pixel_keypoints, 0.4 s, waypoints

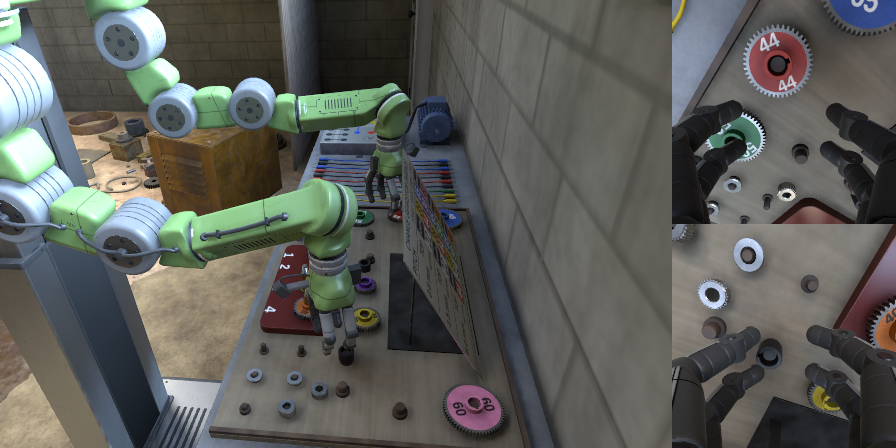R -6 191 805, 4 85 53, -31 -49 81, 37, tips 18 -26 147, 18 26 146, -18 26 146, -18 -26 146. L 129 -53 1171, 3 85 53, 50 44 -74, 67, tips 18 41 146, 18 -42 147, -18 -41 146, -18 41 146. Base. Camera 656, -4 -85 -53

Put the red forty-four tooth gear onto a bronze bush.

R492582500501681497491645502t500500500i500500500m500500500r500500500 L565399525564474523562452524t500500500i500500500m500500500r500500500 B500500500
